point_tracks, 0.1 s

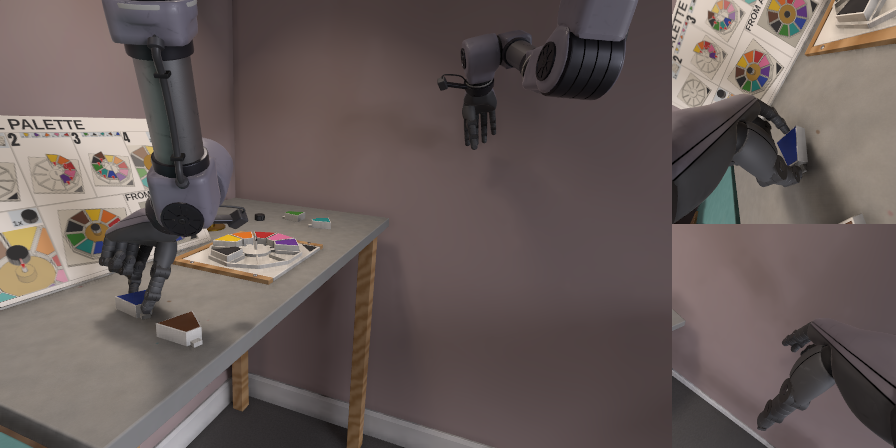R 346 -205 1026, 12 96 24, 26 -27 93, 96, tips 15 -12 123, 26 105 124, 5 106 125, -16 106 122, -40 102 103. L -288 103 590, -28 96 4, 73 24 -65, 32, tips 15 -13 125, 23 -78 126, 5 -43 74, -11 -40 66, -27 -38 59. Base. Camera 286, 5 -97 -25
0: (470.1, 92.4, 0.997)
1: (473.2, 143.8, 0.972)
2: (470.9, 140.1, 1.080)
3: (0.015, -0.012, 0.123)
4: (0.026, 0.105, 0.124)
5: (0.005, 0.106, 0.125)
6: (-0.016, 0.106, 0.122)
7: (-0.040, 0.102, 0.103)
10: (157.7, 214.3, 0.584)
11: (144.1, 300.2, 0.573)
12: (129.3, 287.5, 0.607)
13: (0.015, -0.013, 0.125)
14: (0.023, -0.078, 0.126)
15: (0.005, -0.043, 0.074)
16: (-0.011, -0.040, 0.066)
17: (-0.027, -0.038, 0.059)
base: (0.000, 0.000, 0.000)

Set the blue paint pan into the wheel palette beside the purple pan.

0: (470.1, 92.4, 0.997)
1: (473.3, 143.8, 0.972)
2: (470.9, 140.0, 1.080)
10: (157.8, 216.2, 0.585)
11: (141.4, 299.6, 0.580)
12: (132.1, 291.6, 0.601)
13: (0.015, -0.021, 0.125)
14: (0.023, -0.074, 0.126)
